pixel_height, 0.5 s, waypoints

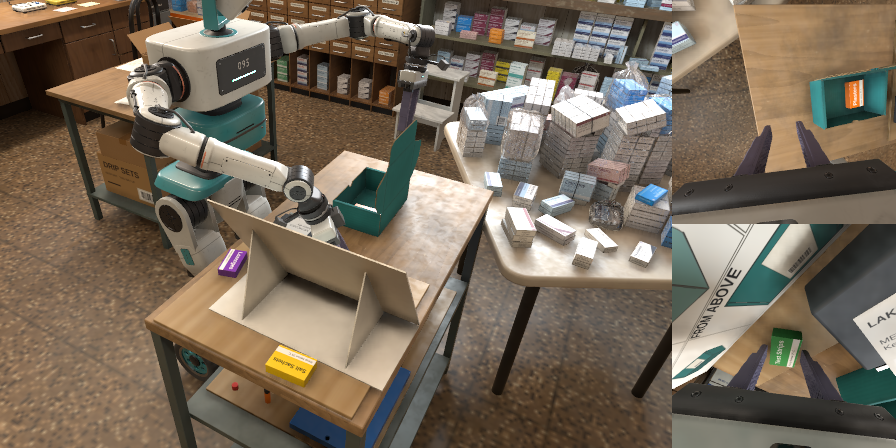R 53 772 922, 45 89 7, -14 -1 99, 61. L 231 640 1432, -10 98 -19, -45 -21 -87, 45. Base. Camera 811, 2 58 82, 100 -3 0

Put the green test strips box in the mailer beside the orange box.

R349266032499500499497 L404124172 B500500500
